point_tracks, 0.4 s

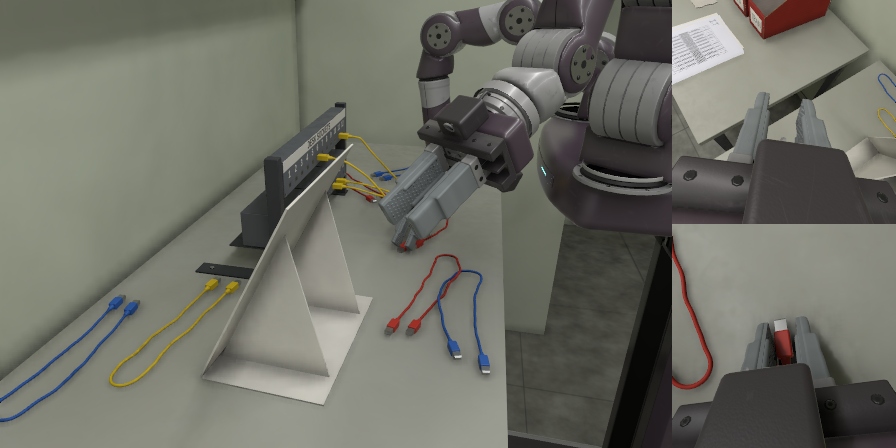R 153 40 1220, -42 89 -20, -78 -24 57, 24. L 67 -10 501, -69 69 -21, -56 -33 76, 29. Base. Camera 563, -1 -91 -41
0: (423.0, 194.4, 1.244)
1: (410.9, 243.2, 1.207)
2: (394.4, 238.2, 1.232)
10: (488.4, 127.9, 0.527)
11: (390.2, 204.0, 0.520)
12: (425.0, 220.4, 0.483)
base: (0.000, 0.000, 0.000)

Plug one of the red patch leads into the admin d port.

0: (425.4, 193.7, 1.255)
1: (413.6, 242.2, 1.218)
2: (397.2, 237.3, 1.243)
10: (488.2, 128.1, 0.527)
11: (390.1, 204.1, 0.520)
12: (424.9, 220.5, 0.483)
